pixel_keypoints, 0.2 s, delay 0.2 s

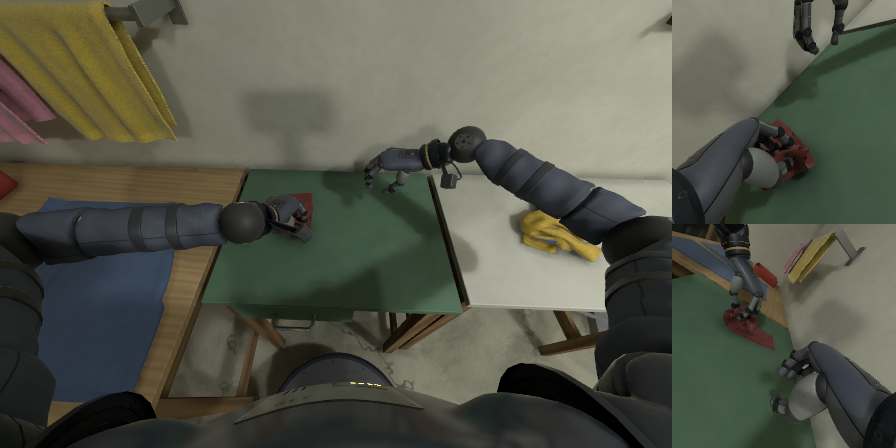R 114 -100 631, -29 49 82, -91 -40 -9, 31, tips 15 24 124, 21 70 125, 4 70 125, -12 70 122, -28 72 110. L -107 6 612, 4 48 88, -28 85 -45, 1, tips 18 -44 121, 31 -58 124, 4 -62 125, -13 -57 122, -28 -58 109. Base. Head -3 54. Camera 1343, 0 -59 -81

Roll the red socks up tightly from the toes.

R564395500550450501532436499t500500500i500500500m500500500r500500500l500500500 L453424553458485509459481509t503466479i488520490m501515494r500502500l500501500 B500500500 E501499
